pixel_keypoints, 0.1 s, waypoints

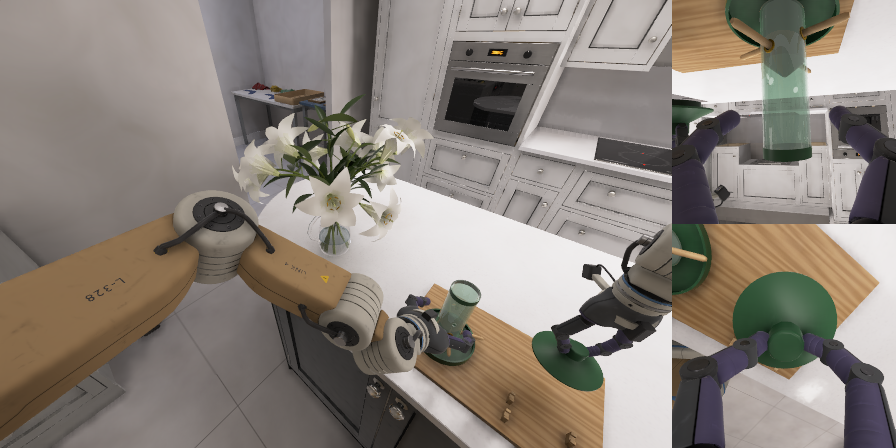R 439 227 454, 0 79 61, 99 10 -13, 24, tips 0 -19 145, 0 22 146. L 224 193 514, 68 11 73, -60 -49 63, 78, tips 0 48 147, 0 -47 147. Base. Camera 624, 0 -79 -61

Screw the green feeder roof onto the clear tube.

R776598481723662476739662488t500527487i500461479 L582655500588615496628663504t500500500i500500500 B500500500
